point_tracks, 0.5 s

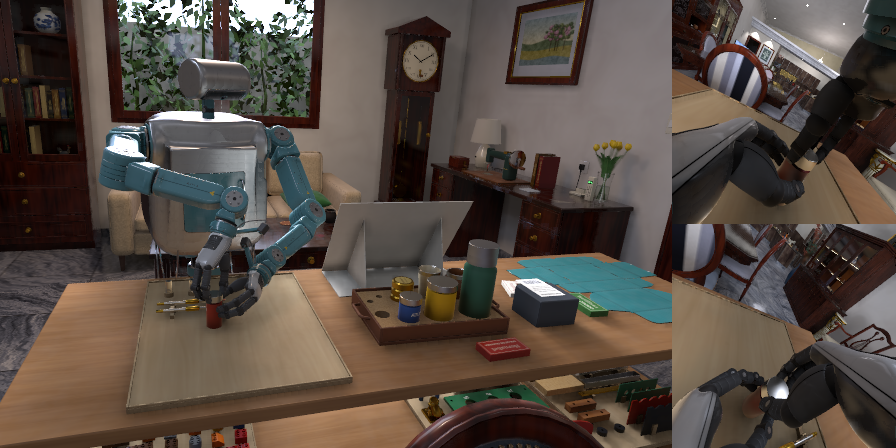R -288 162 1102, -6 96 27, -41 22 -89, 28, tips 25 26 124, 23 71 125, 5 67 124. L -277 194 1115, -79 41 -46, -58 -26 77, 33, tips 16 -22 124, 22 -72 126, 6 -70 125. Base. Camera 1391, 6 -96 -28
0: (211.3, 243.6, 1.069)
1: (218.4, 288.7, 1.123)
2: (205.2, 296.1, 1.080)
3: (0.025, 0.026, 0.124)
4: (0.023, 0.071, 0.125)
5: (0.005, 0.067, 0.124)
10: (261.4, 281.5, 1.169)
11: (213.4, 300.7, 1.135)
12: (222.1, 309.6, 1.094)
13: (0.016, -0.022, 0.124)
14: (0.022, -0.072, 0.126)
15: (0.006, -0.070, 0.125)
base: (0.000, 0.000, 0.000)

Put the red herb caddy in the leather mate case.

0: (211.4, 244.0, 1.070)
1: (216.9, 289.9, 1.118)
2: (207.6, 295.3, 1.088)
3: (0.019, 0.061, 0.110)
4: (0.021, 0.048, 0.118)
5: (0.005, 0.054, 0.119)
10: (260.7, 281.6, 1.169)
11: (211.1, 299.2, 1.142)
12: (222.7, 311.1, 1.087)
13: (0.015, -0.014, 0.125)
14: (0.024, -0.080, 0.126)
15: (0.006, -0.080, 0.125)
